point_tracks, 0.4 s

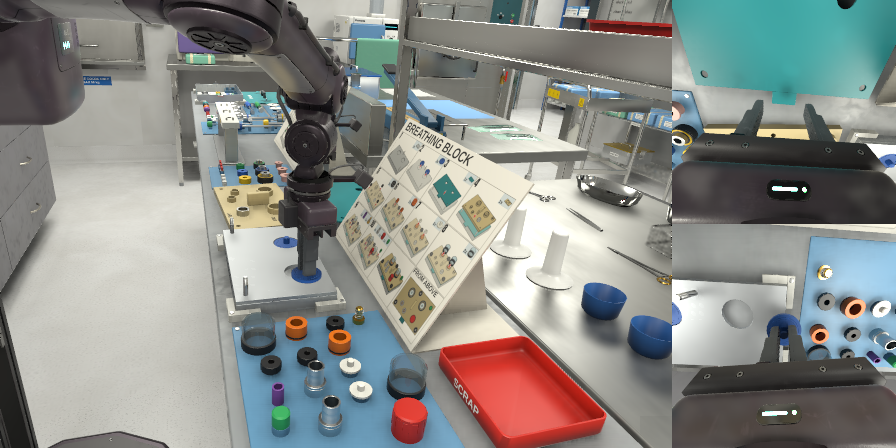R -47 67 801, -6 91 40, 41 39 -83, 12. L -42 -103 1232, -6 91 40, 28 40 -87, 56. Base. Camera 1321, 6 -91 -40
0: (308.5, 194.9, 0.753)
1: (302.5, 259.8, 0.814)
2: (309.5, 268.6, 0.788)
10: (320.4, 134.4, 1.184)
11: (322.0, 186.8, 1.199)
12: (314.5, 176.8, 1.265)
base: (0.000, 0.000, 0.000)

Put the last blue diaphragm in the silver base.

0: (300.2, 183.0, 0.825)
1: (295.9, 244.7, 0.881)
2: (300.6, 249.4, 0.865)
10: (320.3, 134.3, 1.185)
11: (321.9, 186.8, 1.200)
12: (314.4, 176.7, 1.266)
